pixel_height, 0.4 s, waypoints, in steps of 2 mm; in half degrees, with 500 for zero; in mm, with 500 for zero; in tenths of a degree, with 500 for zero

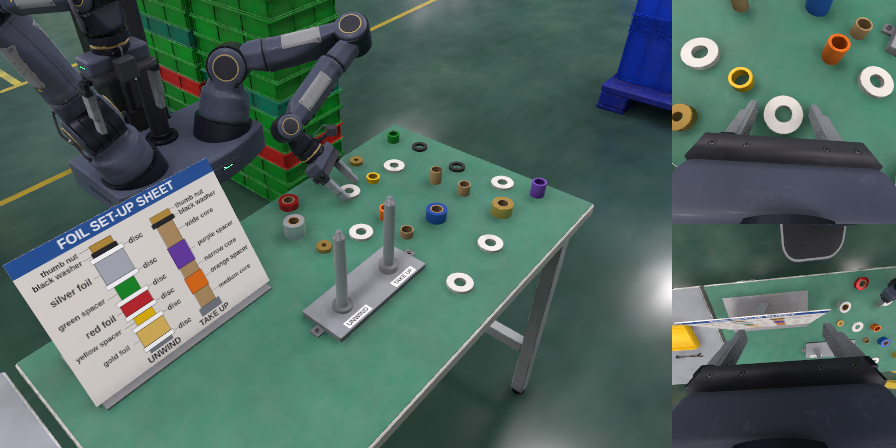R -390 485 918, 0 100 0, 68 0 73, 110. L -5 881 1214, 68 71 -19, -27 0 -96, 74. Base. Camera 1699, -3 64 77, 100 4 0

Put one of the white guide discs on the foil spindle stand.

R130112607 L348187409500500500476 B500500500
